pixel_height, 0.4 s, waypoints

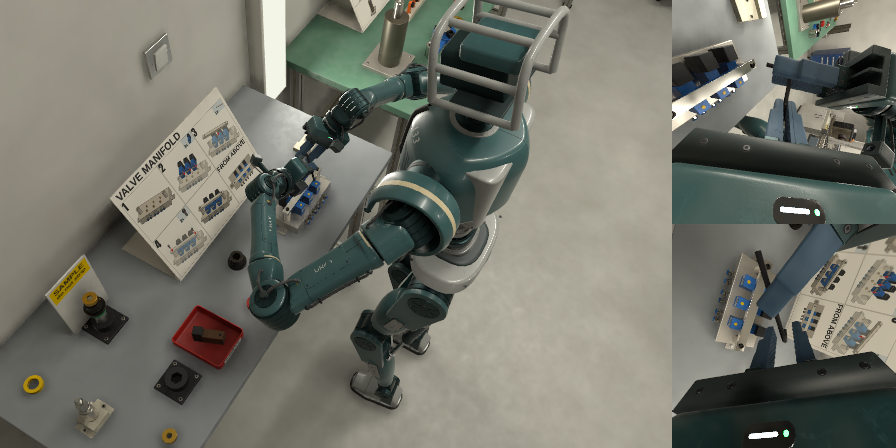R -1 1236 1008, -56 82 -16, -80 -58 -17, 24. L 16 1225 963, 53 48 70, 55 -82 15, 5. Base. Camera 1419, 6 84 54, 100 -7 0

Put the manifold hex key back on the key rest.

R321138213506496501500 L310168194500500500495
